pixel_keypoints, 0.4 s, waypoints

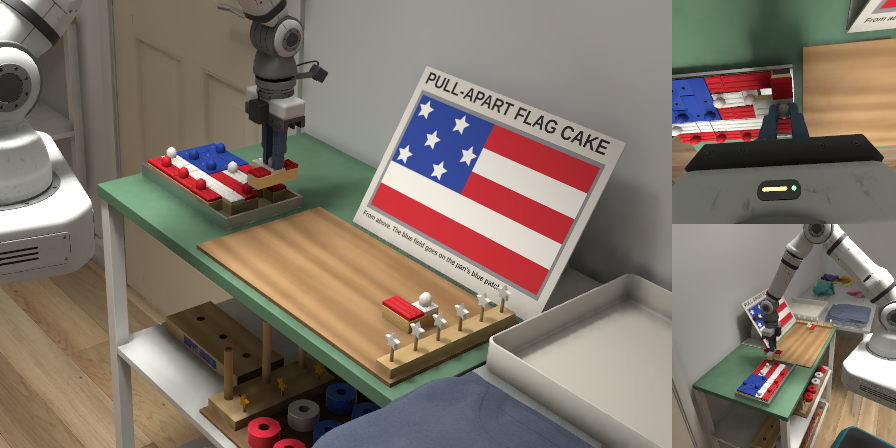R -109 -113 1774, -5 89 45, 64 37 -68, 17. Base. Camera 803, 5 -89 -45

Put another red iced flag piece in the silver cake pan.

R438331508433423505439429511 B500500500
